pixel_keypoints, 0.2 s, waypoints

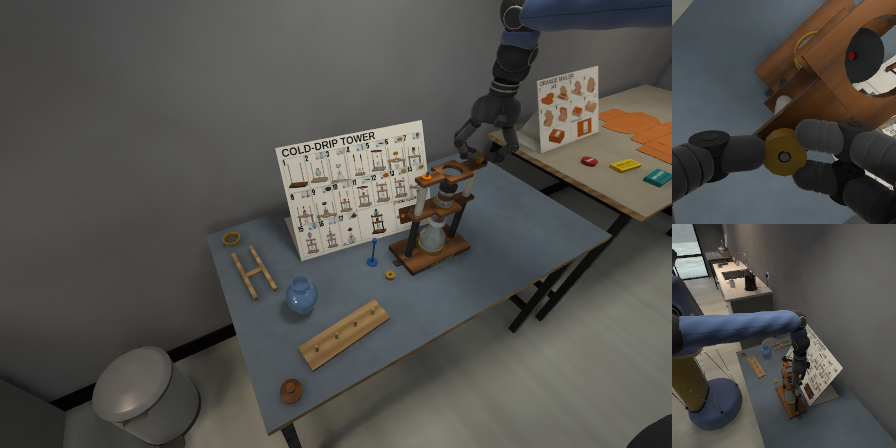R 390 -178 845, 0 73 68, -95 -21 23, 17, tips 0 -23 158, 15 16 158, -15 17 158. Base. Head -10 43. Camera 776, 0 -73 -69

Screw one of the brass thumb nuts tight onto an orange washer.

R655339499644403500636400498t500516492i500489495m500489495 B500500500
